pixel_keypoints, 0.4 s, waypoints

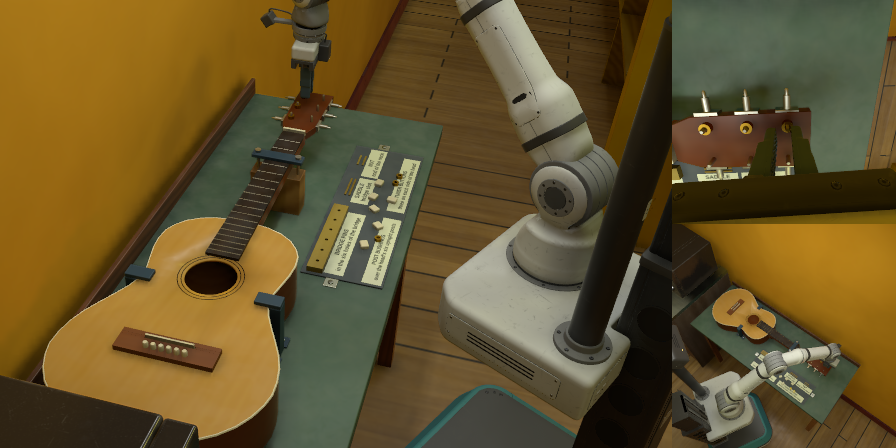R -62 -285 1699, -6 78 62, 19 -60 77, 15. Base. Camera 940, 5 -79 -61

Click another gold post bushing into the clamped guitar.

R473219496469302498472291495 B500500500
